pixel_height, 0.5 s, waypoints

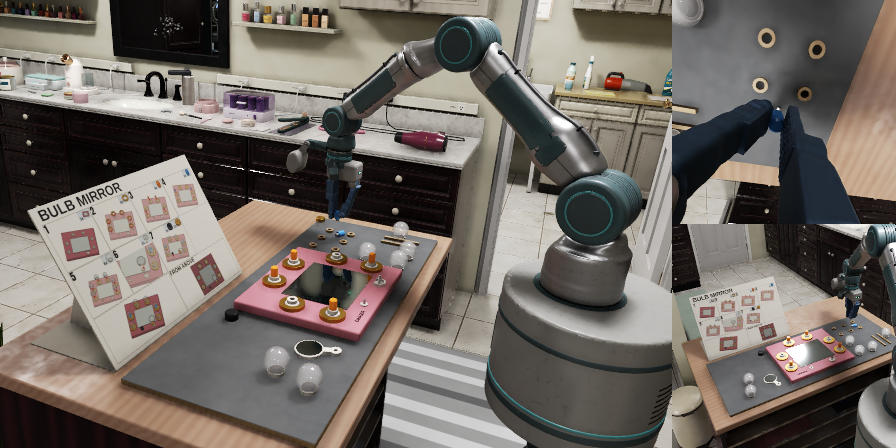R 28 525 1408, -2 100 1, -89 -2 45, 14. Base. Camera 609, 2 37 93, 100 -6 0

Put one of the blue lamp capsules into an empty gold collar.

R333230088499500499490 B500500500
